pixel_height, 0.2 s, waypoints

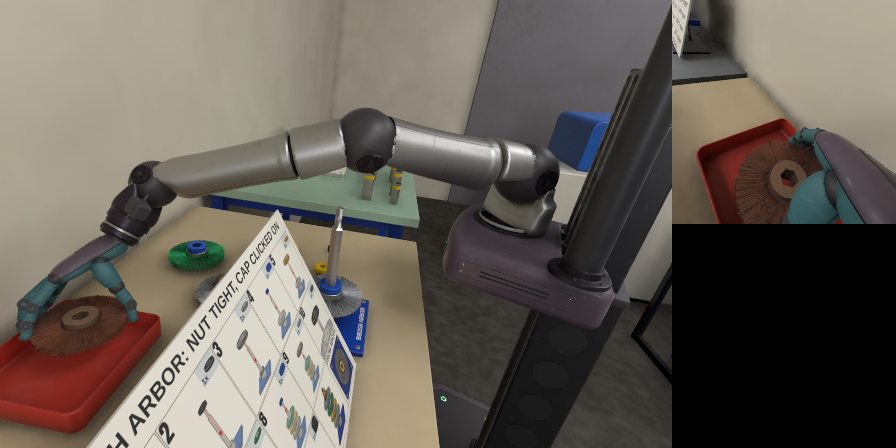R -333 411 445, 17 92 -34, -89 -1 -46, 96, tips 15 -14 121, 21 117 117, 4 117 119, -13 113 118, -29 109 99. Base. Camera 478, 5 41 91, 99 -11 0

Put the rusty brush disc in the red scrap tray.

R088335043500500500500t499526504i498487504m501491502r501495501l500500500 B500500500
